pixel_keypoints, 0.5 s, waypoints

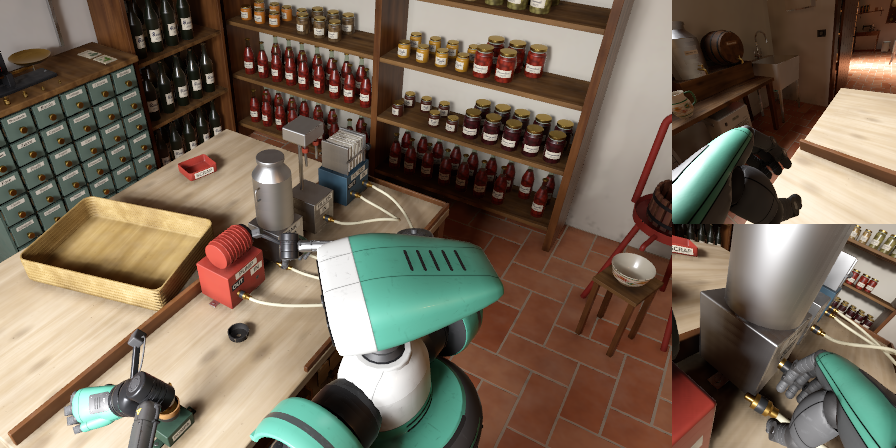R -143 109 1722, -21 64 74, 34 -66 67, 32, tips 15 23 124, 21 70 125, 4 71 125, -13 71 121, -27 72 110. L -473 355 1129, -26 37 89, 95 -6 30, 32, tips 15 -23 125, 21 -70 125, 4 -70 125, -12 -70 122, -27 -73 109. Base. Camera 1192, 0 -79 -61

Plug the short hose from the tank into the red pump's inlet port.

R455517506446561508452546504t500500500i500500500m500500500r500500500l500500500 L256755500279761501247767499t500500500i500500500m500500500l500500500 B500500500
